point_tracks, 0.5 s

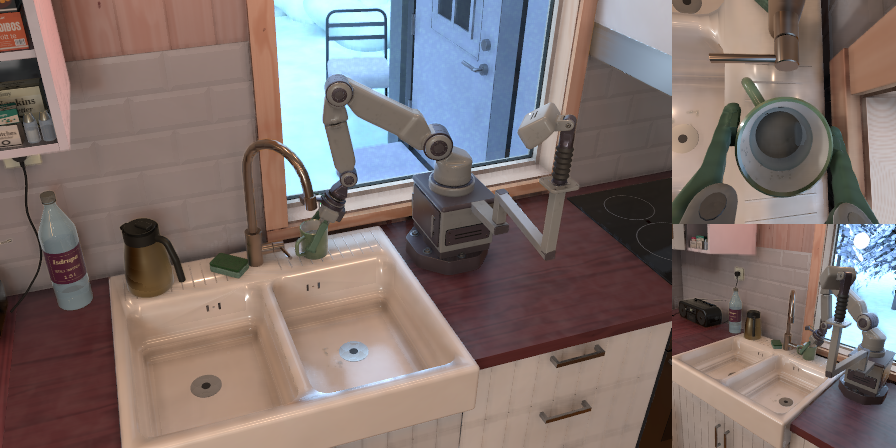R -70 37 1982, -48 76 44, -6 -53 85, 100. Camera 1303, -2 -85 -53
0: (330.2, 203.1, 1.929)
1: (310.8, 248.0, 1.931)
2: (309.3, 224.8, 2.033)

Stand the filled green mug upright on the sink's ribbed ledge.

0: (330.1, 194.1, 1.913)
1: (310.6, 239.4, 1.915)
2: (309.2, 216.5, 2.017)
